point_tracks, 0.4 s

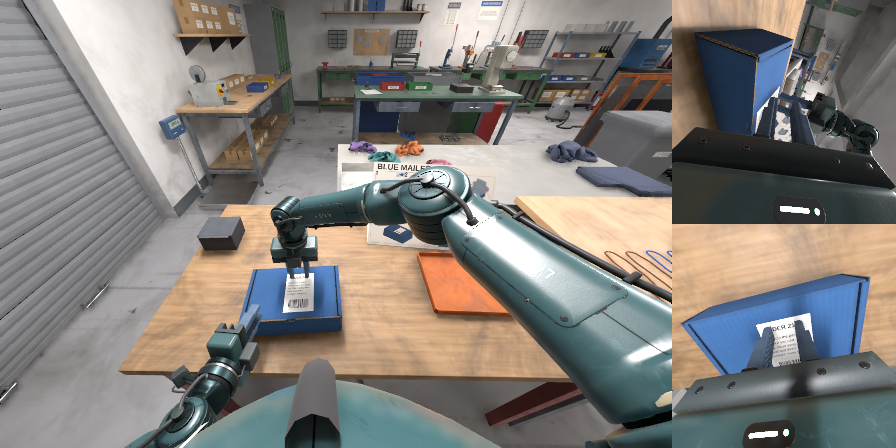R -101 136 622, 0 76 65, 100 -4 4, 30. L -182 204 504, 11 -41 90, -2 -91 -41, 19. Base. Head -4 40. Camera 605, 0 -77 -64
0: (293.1, 241.5, 0.545)
1: (289.5, 272.5, 0.621)
2: (307.5, 271.6, 0.623)
10: (224.0, 366.7, 0.395)
11: (252.5, 307.2, 0.495)
12: (255.4, 320.0, 0.512)
base: (0.000, 0.000, 0.000)
head: (-0.069, 0.699)

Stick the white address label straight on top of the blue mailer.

0: (293.0, 252.0, 0.532)
1: (289.4, 282.3, 0.609)
2: (307.7, 281.4, 0.611)
10: (174.9, 339.4, 0.396)
11: (213.5, 281.7, 0.500)
12: (220.1, 317.4, 0.523)
base: (0.000, 0.000, -0.001)
